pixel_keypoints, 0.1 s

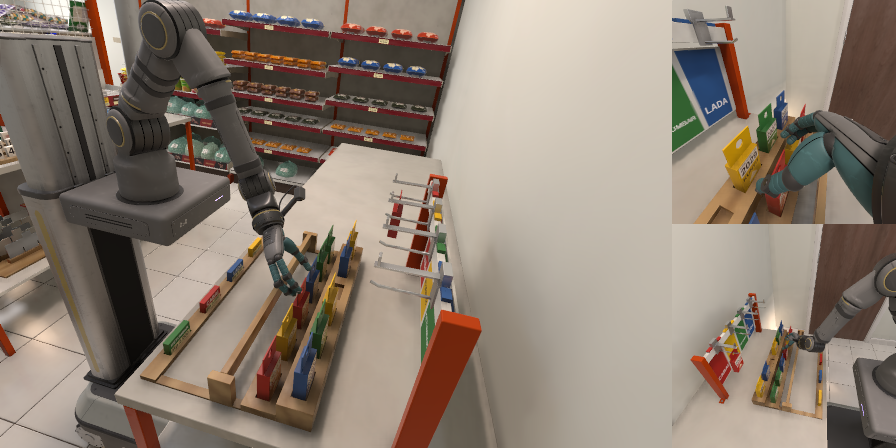R -68 105 633, 61 76 24, -22 45 -86, 62, tips 13 2 105, 18 76 105, 3 76 105. Base. Camera 1313, 11 -87 -48

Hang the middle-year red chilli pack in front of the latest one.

R424514503471562507457602499t500499500i500501500m500500500 B500500500
